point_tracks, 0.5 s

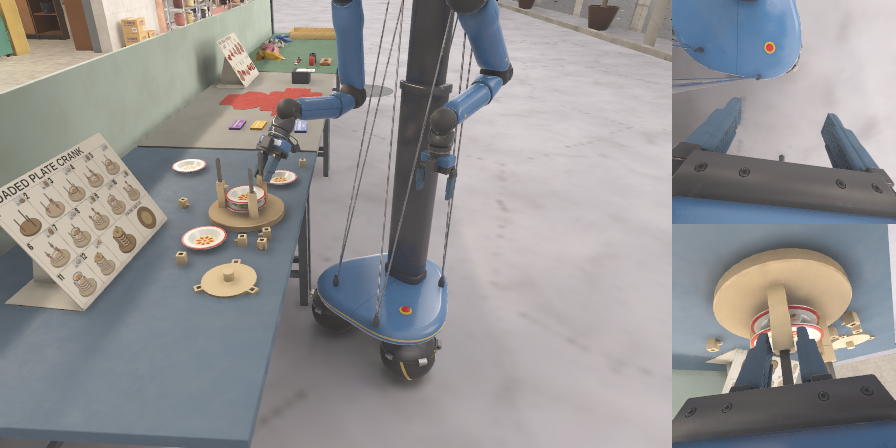R -229 -150 1413, -36 93 -7, 83 28 -48, 31. L 308 -106 1426, -1 87 50, 73 35 -58, 94. Base. Camera 681, 1 -87 -50
0: (275.5, 139.3, 1.422)
1: (255.3, 172.9, 1.425)
2: (267.5, 176.6, 1.401)
10: (437.9, 153.3, 1.366)
11: (449.1, 195.0, 1.393)
12: (417.8, 183.9, 1.459)
base: (0.000, 0.000, 0.000)

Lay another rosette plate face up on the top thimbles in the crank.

0: (279.1, 122.3, 1.418)
1: (258.8, 155.9, 1.424)
2: (271.0, 159.7, 1.400)
10: (437.9, 153.3, 1.366)
11: (449.0, 195.0, 1.393)
12: (417.8, 183.9, 1.459)
